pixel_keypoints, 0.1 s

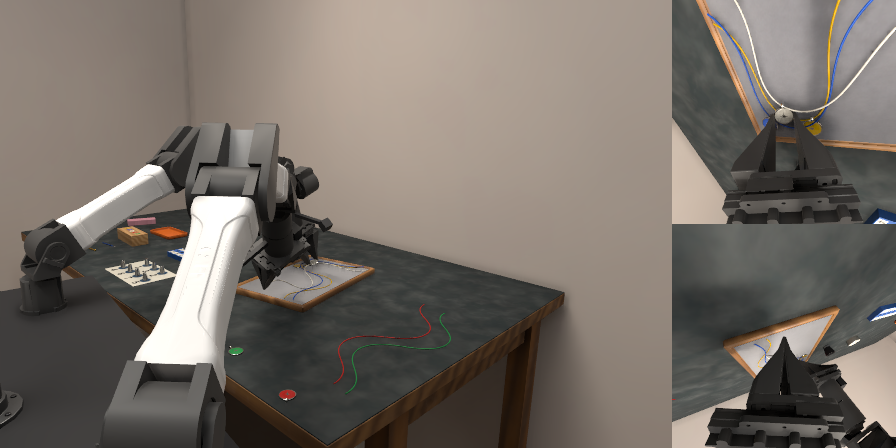R -142 122 976, -2 63 78, -72 -55 42, 0. L -61 88 1232, 17 85 49, -63 48 -61, 24. Camera 394, 1 -97 -23

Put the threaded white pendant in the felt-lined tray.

R428542533437591536432582535 L465490500470556502480545498
